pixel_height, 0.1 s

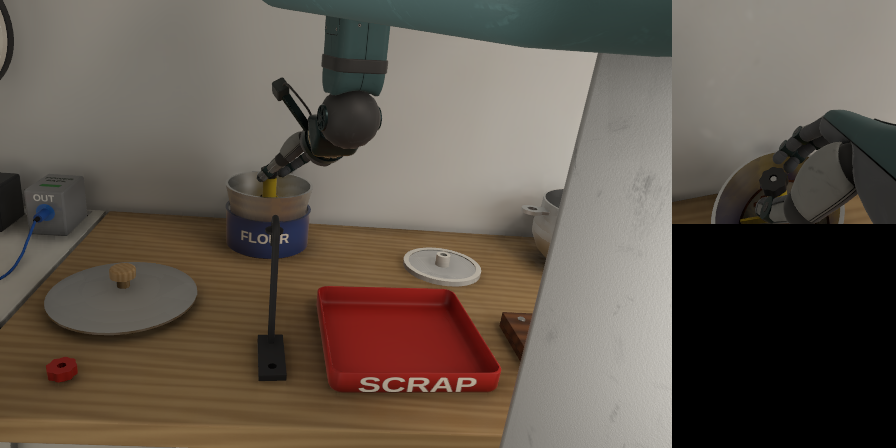R -77 258 858, -68 67 30, 40 0 92, 39, tips 15 20 125, 23 74 126, 6 75 125. Camera 384, 3 37 93, 100 -9 0

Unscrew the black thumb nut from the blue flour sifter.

R272169126497495491501t500500500i500500500m500500500
